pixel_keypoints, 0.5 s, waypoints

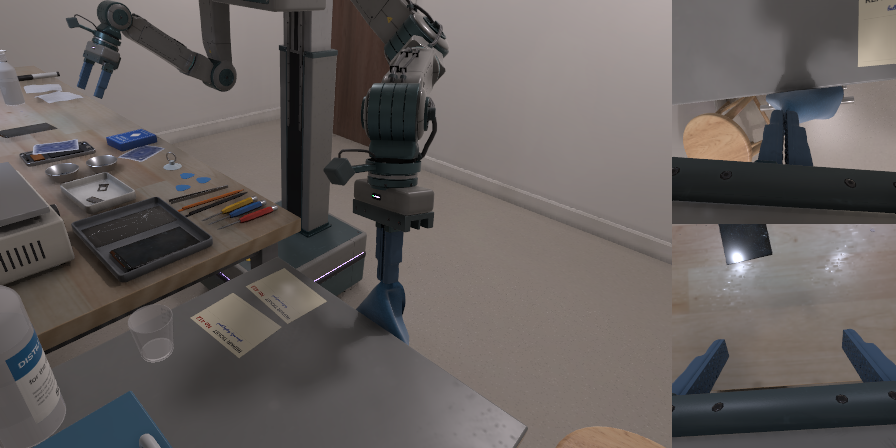R -682 -376 1191, -39 91 13, -72 -39 57, 110. L 70 65 580, -1 97 26, -52 -23 82, 2. Camera 1149, 5 -86 -51

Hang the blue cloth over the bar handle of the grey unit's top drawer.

R269235500 L547498576537613571548623566
